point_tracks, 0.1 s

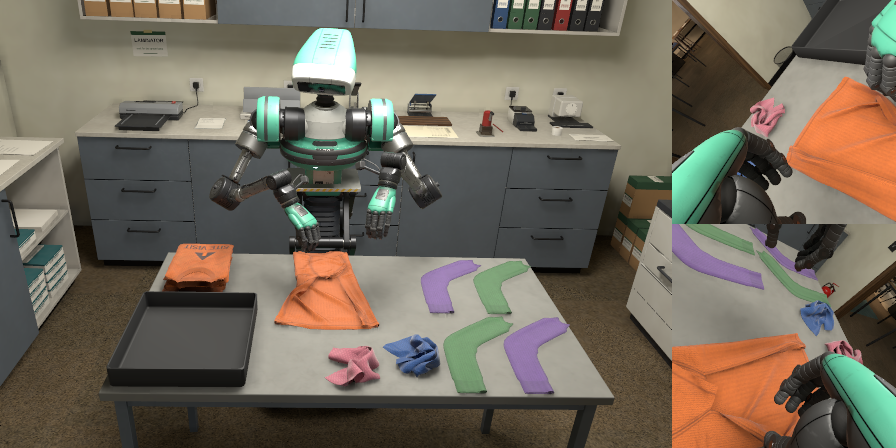R -94 64 1815, -5 89 46, 79 32 -53, 27, tips 15 26 124, 21 68 125, 4 68 125, -12 69 122, -27 71 110. L 119 20 1764, -2 88 48, 38 -43 82, 37, tips 15 -21 125, 21 -73 125, 4 -73 125, -13 -73 122, -28 -75 110. Base. Camera 1012, 3 -90 -44
0: (306.3, 209.2, 1.760)
1: (299.7, 240.6, 1.828)
2: (311.1, 245.7, 1.803)
3: (0.015, 0.026, 0.124)
4: (0.021, 0.068, 0.125)
5: (0.004, 0.068, 0.125)
6: (-0.012, 0.069, 0.122)
7: (-0.027, 0.071, 0.110)
10: (375.7, 194.4, 1.707)
11: (376.7, 225.5, 1.787)
12: (370.8, 233.7, 1.741)
13: (0.015, -0.021, 0.125)
14: (0.021, -0.073, 0.125)
15: (0.004, -0.073, 0.125)
16: (-0.013, -0.073, 0.122)
17: (-0.028, -0.075, 0.110)
base: (0.000, 0.000, 0.000)

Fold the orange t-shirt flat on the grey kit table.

0: (299.9, 207.2, 1.739)
1: (293.4, 238.3, 1.811)
2: (304.6, 244.7, 1.779)
3: (0.015, 0.023, 0.124)
4: (0.021, 0.070, 0.125)
5: (0.004, 0.070, 0.125)
6: (-0.012, 0.071, 0.122)
7: (-0.027, 0.073, 0.110)
10: (375.8, 194.4, 1.707)
11: (376.7, 225.6, 1.787)
12: (370.8, 233.8, 1.741)
14: (0.021, -0.072, 0.125)
15: (0.004, -0.072, 0.125)
16: (-0.012, -0.073, 0.122)
17: (-0.028, -0.074, 0.110)
